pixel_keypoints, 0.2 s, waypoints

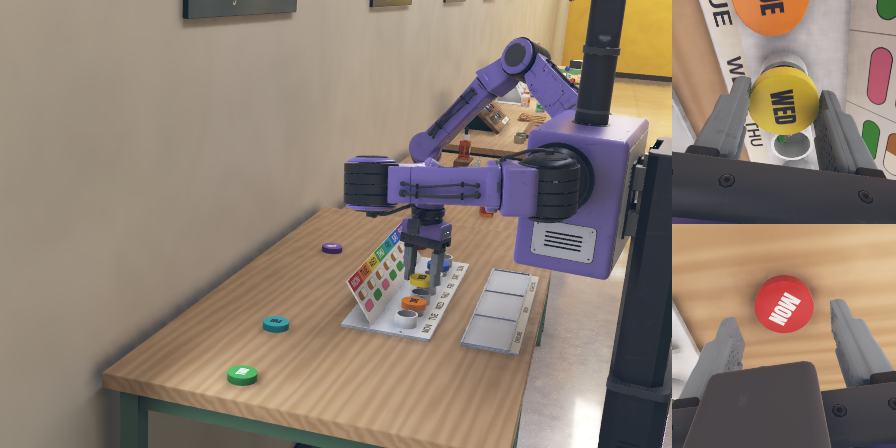R 213 14 2275, -6 96 28, 25 -25 93, 70. L 181 111 1858, -6 96 27, -82 -20 54, 50. Base. Camera 660, 6 -96 -27

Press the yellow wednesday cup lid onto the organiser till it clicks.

R585439500 L588509503572585501595595505 B500500500
